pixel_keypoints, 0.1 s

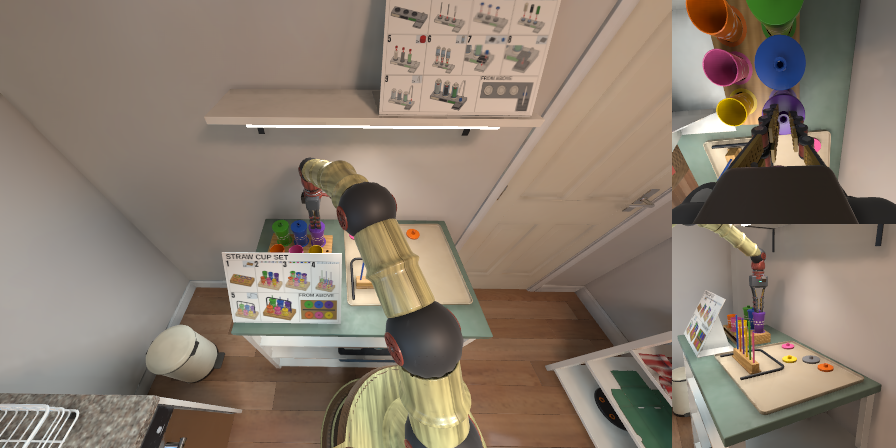R -87 -3 984, 0 67 74, 5 -74 67, 16. Base. Camera 915, 0 -67 -75

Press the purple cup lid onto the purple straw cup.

R477467499479505492480491505 B500500500
